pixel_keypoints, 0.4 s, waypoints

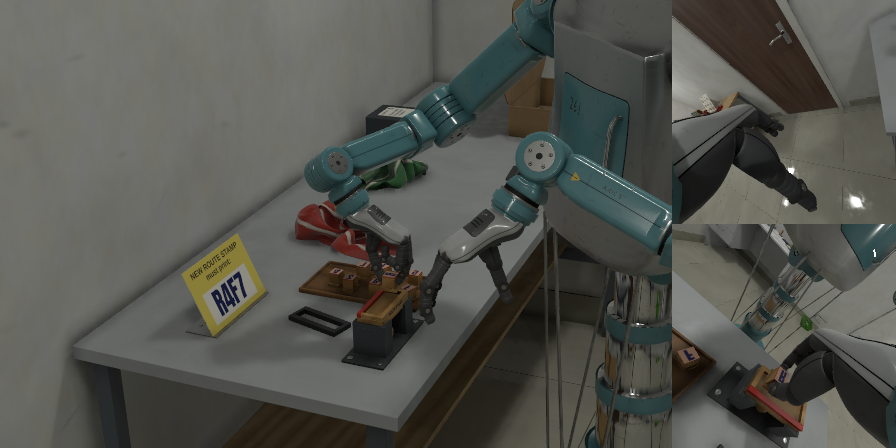R 96 92 2001, 5 92 39, 90 13 -42, 8, tips 15 32 124, 16 65 125, 6 45 63. L 178 107 1521, 5 92 39, 95 -16 27, 96, tips 15 12 123, 21 -106 124, 4 -106 125. Base. Camera 984, -5 -92 -39

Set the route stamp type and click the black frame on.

R551484501547576500558578502t502512497i502488497m500500500 L629495500
